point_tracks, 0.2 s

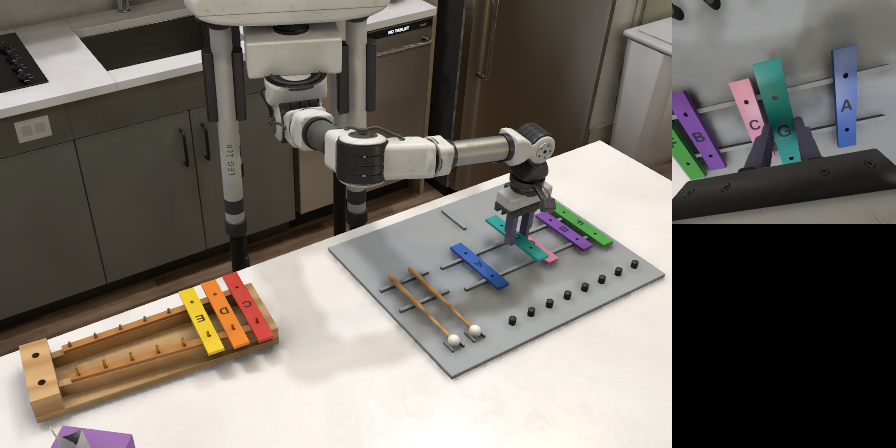R 382 25 1630, -1 82 58, -86 29 -42, 29. Base. Camera 1041, 0 -81 -59
0: (524.5, 187.2, 1.561)
1: (524.6, 231.6, 1.641)
2: (506.9, 238.5, 1.620)
base: (0.000, 0.000, 0.000)

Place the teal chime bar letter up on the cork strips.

0: (524.6, 183.4, 1.556)
1: (522.9, 228.9, 1.634)
2: (508.8, 234.4, 1.617)
